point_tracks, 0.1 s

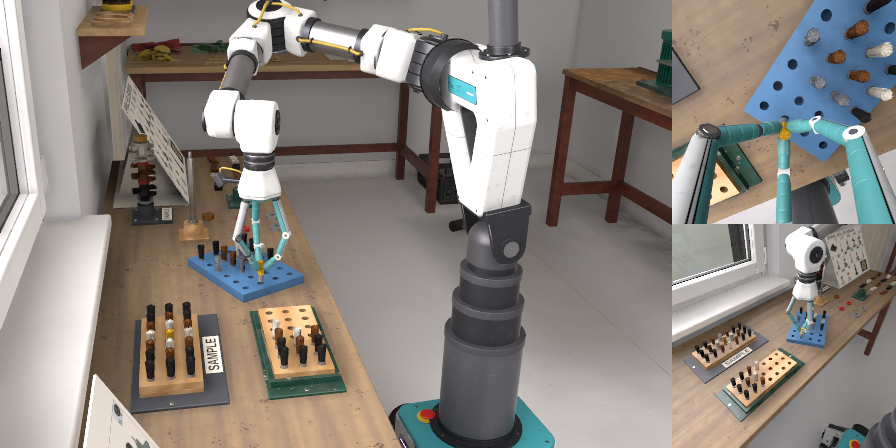R -151 80 1528, -3 93 37, 71 -24 66, 8, tips 0 -9 198, 9 6 199, -10 6 199. Base. Camera 700, 2 -93 -37
0: (258.7, 206.7, 1.484)
1: (254.0, 265.2, 1.519)
2: (264.7, 261.3, 1.537)
3: (0.000, -0.009, 0.198)
4: (0.009, 0.006, 0.199)
5: (-0.010, 0.006, 0.199)
base: (0.000, 0.000, 0.000)

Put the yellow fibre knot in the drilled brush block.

0: (261.5, 190.3, 1.447)
1: (258.1, 250.0, 1.484)
2: (266.0, 247.3, 1.498)
3: (0.000, 0.002, 0.194)
4: (-0.007, -0.004, 0.192)
5: (0.006, -0.004, 0.192)
